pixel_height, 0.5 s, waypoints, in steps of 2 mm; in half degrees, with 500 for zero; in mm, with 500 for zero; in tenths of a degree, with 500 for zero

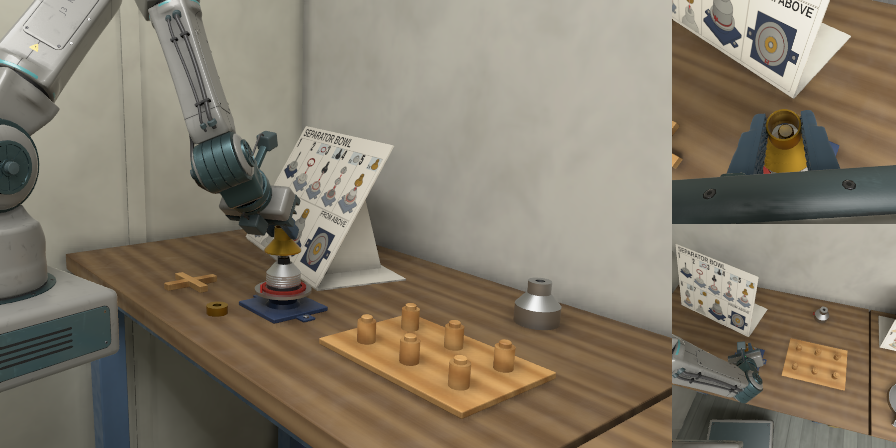R -82 264 1114, 31 59 74, 92 -1 -38, 28. Base. Camera 1201, 1 22 98, 100 -3 0

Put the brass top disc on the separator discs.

R282248452500500500492 B501500500
